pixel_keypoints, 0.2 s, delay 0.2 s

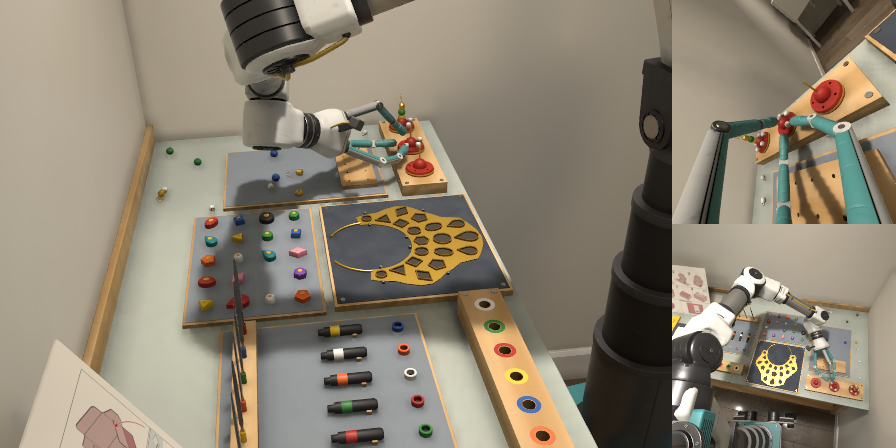R 116 -154 1392, 78 1 62, -27 91 32, 22, tips 0 -17 200, 15 9 200, -15 9 199. Base. Camera 658, -4 -85 -53

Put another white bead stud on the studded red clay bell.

R505362493559354494551391494t500500500i500500500m499500500 B500500500
